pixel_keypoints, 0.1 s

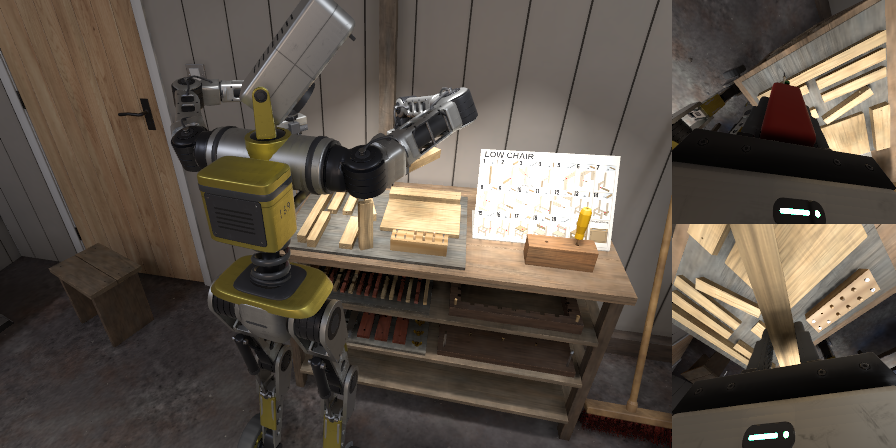R 212 -180 1433, -1 82 58, 68 43 -60, 30. L -147 -239 1478, 6 85 52, 83 -33 45, 42. Base. Camera 1620, -4 -85 -53

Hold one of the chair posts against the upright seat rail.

R574372484559416487568424498 L452340499463389498449395501 B500500500
